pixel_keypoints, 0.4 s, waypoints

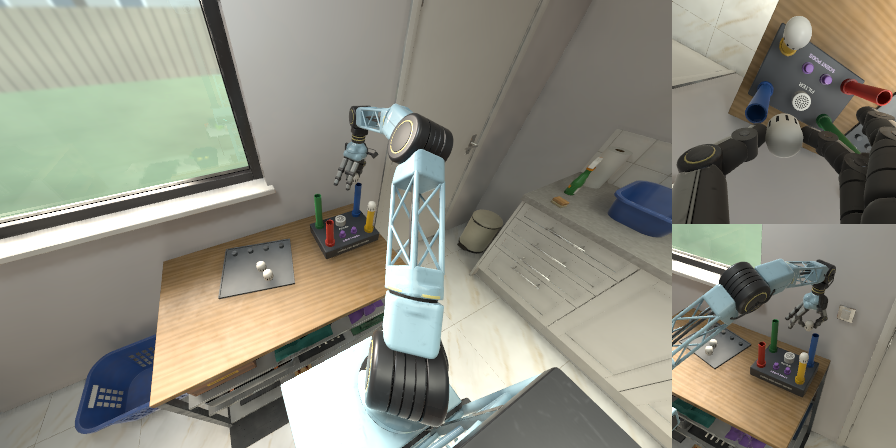R 90 -233 1103, -4 75 66, -61 50 -62, 36, tips 0 -31 175, 30 94 176, 0 29 177, -30 108 170. Base. Camera 938, 0 -72 -69

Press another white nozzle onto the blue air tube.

R526389521525422516521426525t500533486i500500500m500450473r500500500 B500500500
